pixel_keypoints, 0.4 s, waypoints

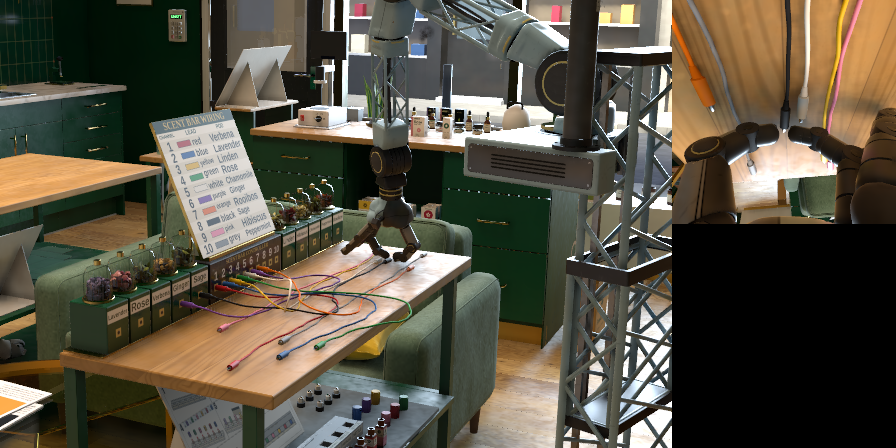R 144 90 2701, 2 91 41, -86 -19 47, 10, tips 0 -18 157, 30 121 160, 0 15 160, -30 119 162. Base. Camera 1569, 2 -98 -22

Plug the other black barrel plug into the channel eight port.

R557490495563556494550551496t500500500i500505496m500501501r500506494 B500500500
